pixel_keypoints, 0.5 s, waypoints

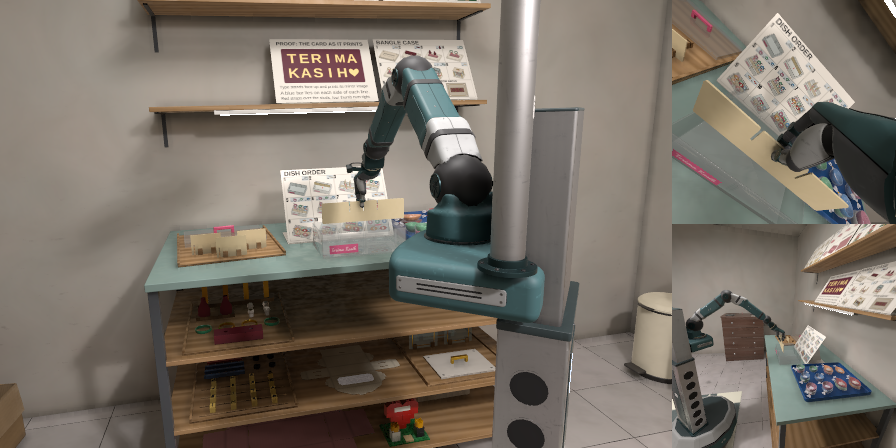R 86 -71 1640, 2 95 31, -22 -30 93, 0, tips 15 41 124, 20 52 126, 5 53 125. Base. Camera 466, -3 -98 -22

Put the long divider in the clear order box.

R517415531520466532518464532t503527486i499481490m500490495 B500500500
